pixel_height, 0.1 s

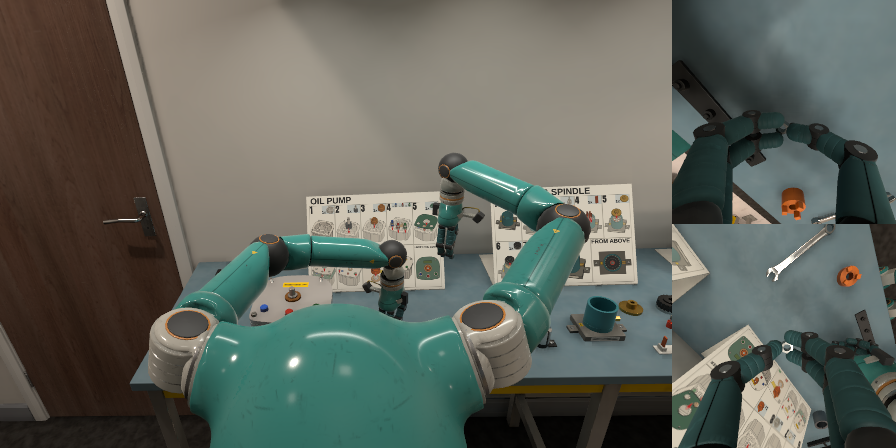R 261 623 1009, 0 100 0, -49 1 -87, 2, tips 0 -10 146, 12 8 147, -12 9 147. L 103 801 913, 1 100 0, 57 0 82, 2, tips 0 11 129, 12 -8 131, -12 -8 131. Base. Camera 828, -3 46 89, 100 6 0

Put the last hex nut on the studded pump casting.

R447250206500500500498t500506498i500495498m500496498 L392317067500500500498t500498499i500503499m500503499 B500500500
